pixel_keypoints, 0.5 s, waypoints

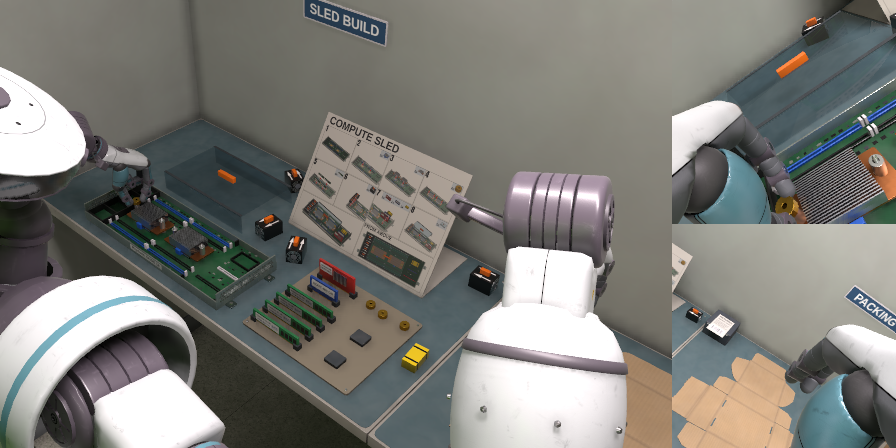R 252 113 857, -2 80 60, 67 -44 60, 119, tips 21 -14 152, 30 130 154, 6 130 155. L -507 -67 1844, -3 80 60, -66 44 -61, 3, tips 17 -42 153, 28 -76 155, 9 -55 87. Base. Camera 1133, 2 -80 -60

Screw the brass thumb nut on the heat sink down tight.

R734522500t500500500i500500500 L293399500297461501303457499t491493500i509506500m500500500 B500500500
